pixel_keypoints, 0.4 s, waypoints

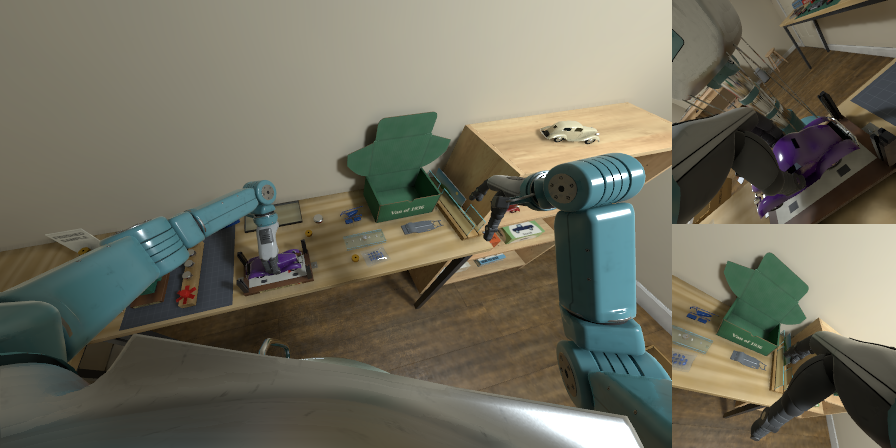R 336 -21 517, 0 60 80, 14 -79 60, 96, tips 15 -12 123, 21 106 124, 4 106 125. L -195 118 694, 0 61 79, -25 -77 59, 44, tips 14 -14 124, 21 -73 126, 4 -72 125. Base. Head 8 53. Camera 1511, 0 -60 -80

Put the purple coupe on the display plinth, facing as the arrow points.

R676424499 L428528518437549509438569523t502483498i500512498m500506498
